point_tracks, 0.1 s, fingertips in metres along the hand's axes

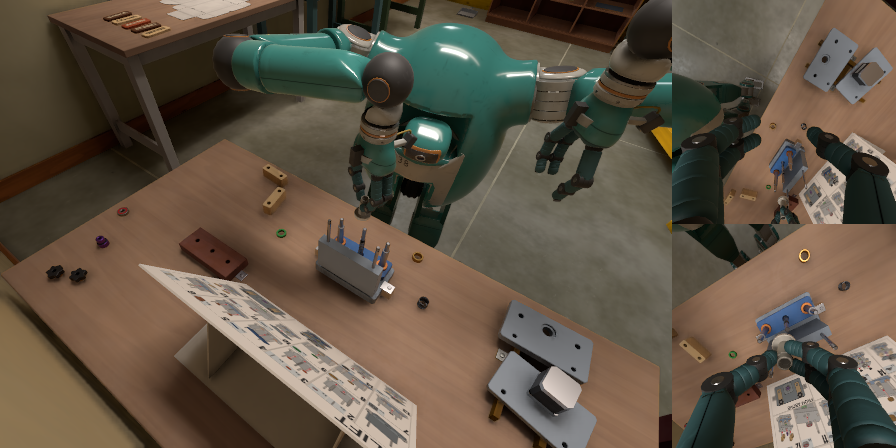R 57 -48 637, -6 65 76, 52 67 -53, 8, tips 0 -15 145, 12 9 146, -12 12 146. L 370 -77 557, -6 65 76, -14 75 -65, 50, tips 0 34 146, 12 -33 147, -12 -33 146. Base. Camera 682, 6 -65 -75
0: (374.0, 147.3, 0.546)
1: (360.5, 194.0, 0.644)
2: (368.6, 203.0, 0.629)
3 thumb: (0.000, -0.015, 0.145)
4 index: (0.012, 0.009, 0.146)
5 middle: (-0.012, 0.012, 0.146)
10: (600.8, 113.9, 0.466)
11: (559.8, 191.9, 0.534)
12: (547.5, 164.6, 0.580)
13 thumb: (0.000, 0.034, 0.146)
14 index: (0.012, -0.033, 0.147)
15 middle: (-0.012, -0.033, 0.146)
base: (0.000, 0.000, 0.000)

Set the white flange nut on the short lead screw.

0: (377.9, 153.5, 0.559)
1: (365.1, 200.0, 0.655)
2: (371.9, 205.9, 0.645)
3 thumb: (0.000, -0.008, 0.143)
4 index: (0.012, 0.004, 0.144)
5 middle: (-0.012, 0.006, 0.144)
10: (600.7, 113.8, 0.466)
11: (559.6, 191.7, 0.534)
12: (547.4, 164.7, 0.580)
13 thumb: (0.000, 0.033, 0.145)
15 middle: (-0.012, -0.032, 0.146)
